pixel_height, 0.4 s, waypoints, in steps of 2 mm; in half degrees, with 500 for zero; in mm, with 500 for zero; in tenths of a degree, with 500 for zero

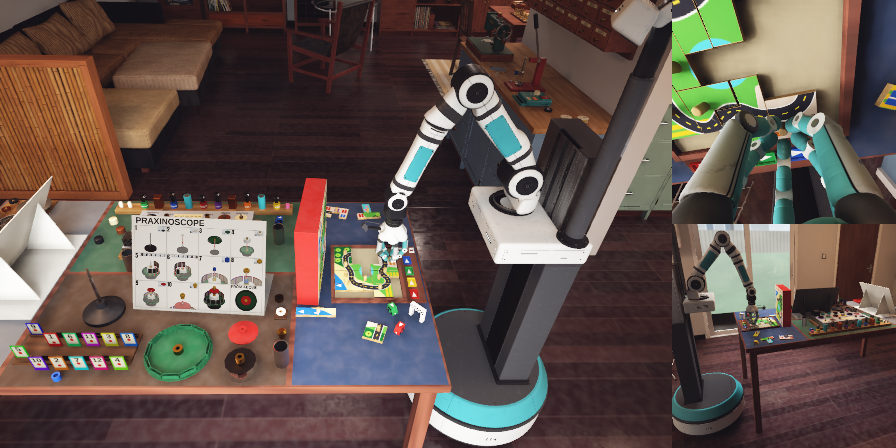R 218 1058 1213, 2 100 1, 90 -2 44, 18, tips 0 -19 147, 16 -5 146, 10 14 147, -9 13 148, -16 -5 147. Base. Camera 1880, 1 60 80, 100 -2 0

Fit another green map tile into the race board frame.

R385236429500500500505t500500499i503499500m501501500r498502499l498499500 B500500500
